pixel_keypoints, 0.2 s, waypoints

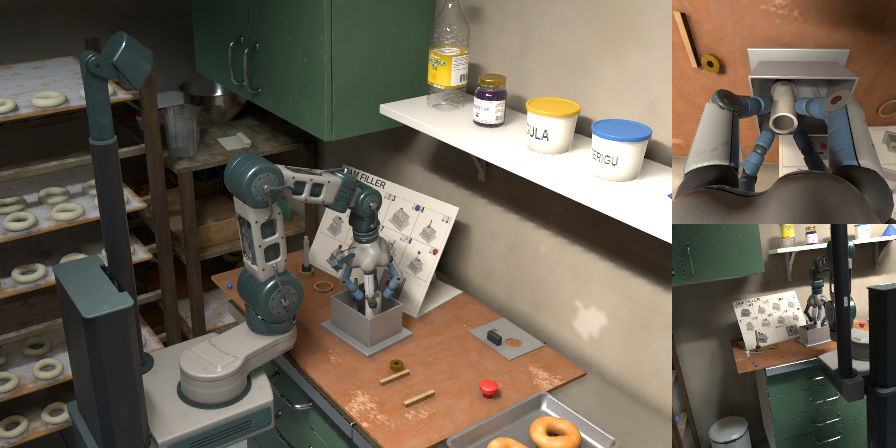R 89 166 1924, 12 85 51, 8 -52 85, 49, tips 0 -35 157, 33 0 157, 0 33 157, -33 0 157. Base. Camera 1117, 0 -90 -43

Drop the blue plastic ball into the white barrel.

R527517495531591497531569494t500500501i500500501m500500501r499500501 B500500500
